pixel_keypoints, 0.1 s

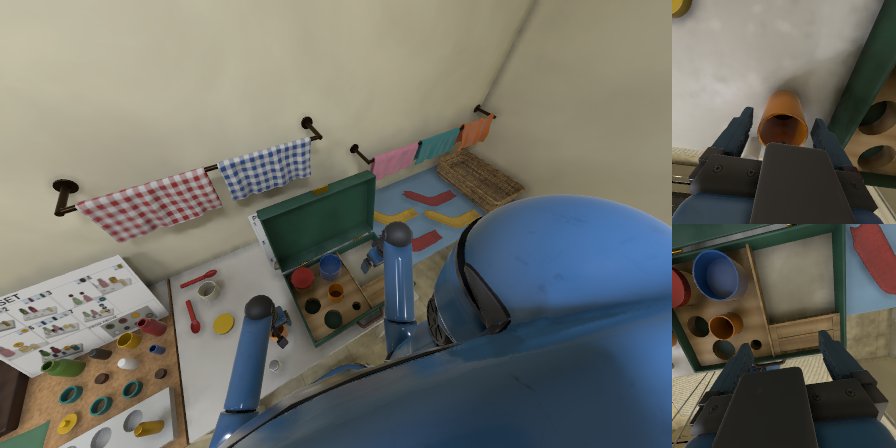R 144 138 797, -9 48 87, 87 -38 31, 94. L -212 371 794, -1 61 79, 87 -38 31, 84. Base. Head -29 51. Camera 925, 1 -61 -79

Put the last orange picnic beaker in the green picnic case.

R549537500 L432640500452644498426665502 B500500500
